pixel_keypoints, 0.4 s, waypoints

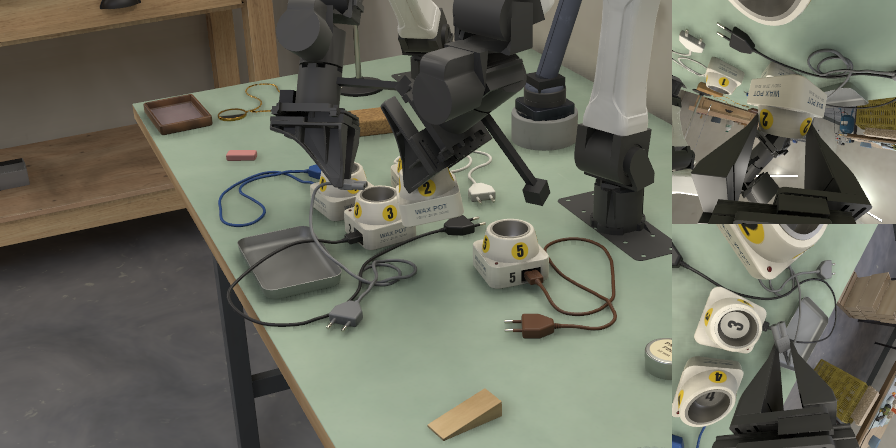R 8 -56 1419, -9 99 -9, -38 -12 -92, 17. L 112 -59 1341, -48 36 80, -68 42 -59, 62. Camera 1470, -7 -89 -44

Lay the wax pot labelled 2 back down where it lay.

R514294500508435497501430503 L675430488583522459600480469
